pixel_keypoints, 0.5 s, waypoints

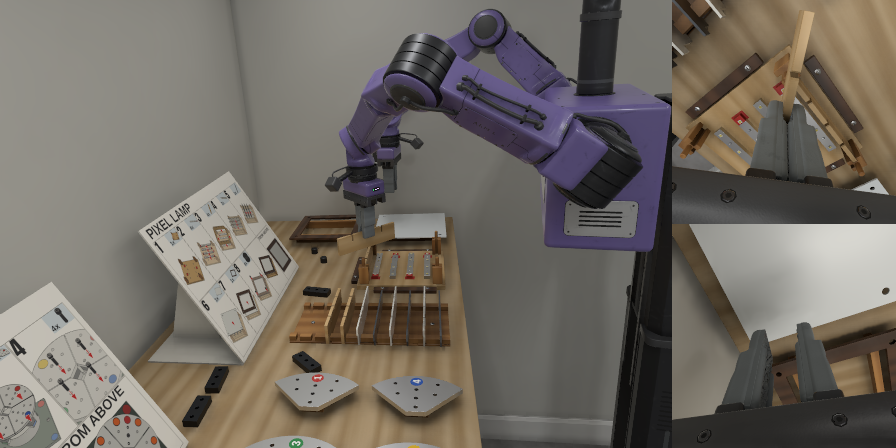R 161 -108 1488, 8 94 33, -33 34 -88, 23. L 69 16 1144, 9 94 33, -53 -23 82, 5. Base. Camera 531, -8 -94 -33

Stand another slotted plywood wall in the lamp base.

R551383500555441500552447500 L561411606562478600563482605 B500500500
